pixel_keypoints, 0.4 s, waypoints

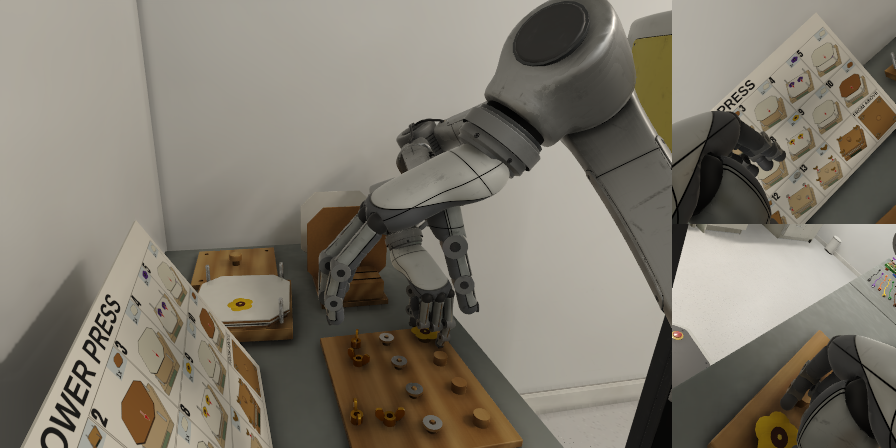R 159 183 753, -1 94 34, 43 31 -85, 34, tips 13 16 134, 17 85 136, 7 47 80, -11 43 71. L 61 68 402, -1 94 33, 100 0 5, 104, tips 9 10 133, 25 -112 135, 6 -113 135, -11 -113 131. Base. Camera 454, 2 -94 -33

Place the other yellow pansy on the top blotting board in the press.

R596562502582645497598665504t501504500i500495500m500500499r500500499 L573418499
